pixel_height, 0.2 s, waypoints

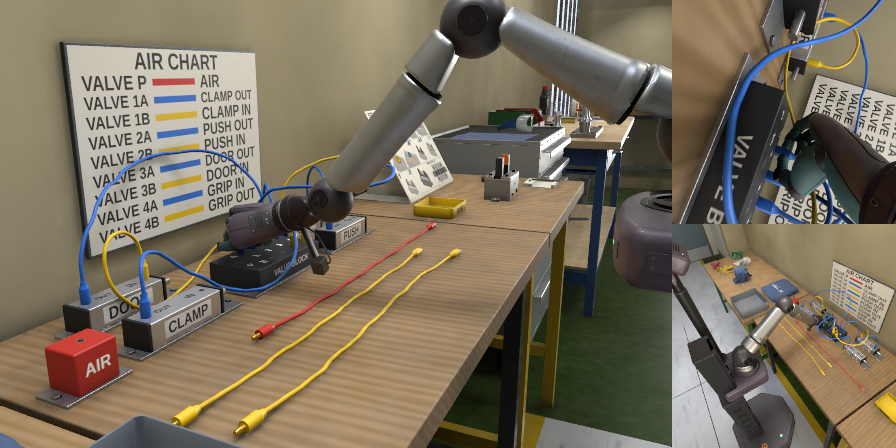R -188 307 1087, -37 45 81, -91 1 -42, 2, tips 18 35 106, 18 57 110, 6 45 64, -10 42 57, -22 42 52. Base. Camera 366, 0 24 97, 100 2 0

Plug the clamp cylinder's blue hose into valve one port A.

R239245058500500501516t499490500i499512498m500500507r500498509l500498506 B500500500
